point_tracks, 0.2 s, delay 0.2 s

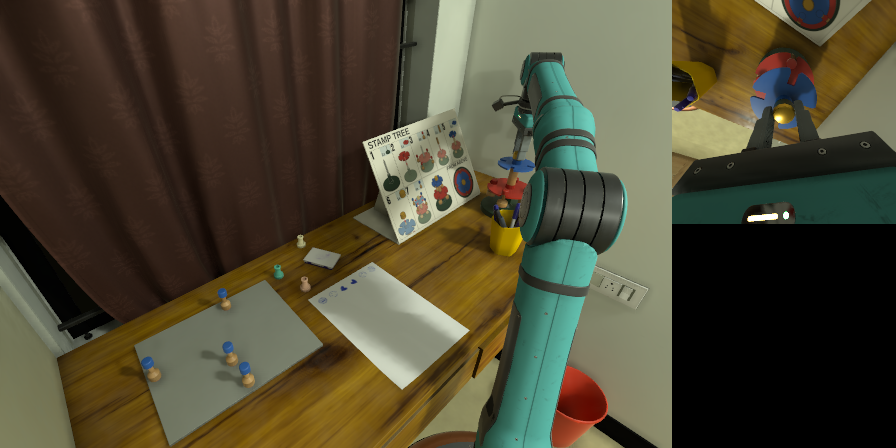R 529 -204 1023, 4 83 56, 13 -56 82, 29. Camera 617, -4 -83 -56
0: (529.5, 110.5, 0.955)
1: (520.8, 155.7, 1.003)
2: (515.8, 148.9, 1.042)

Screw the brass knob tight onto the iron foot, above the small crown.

0: (529.3, 110.4, 0.955)
1: (515.2, 152.8, 1.019)
2: (520.5, 151.5, 1.025)
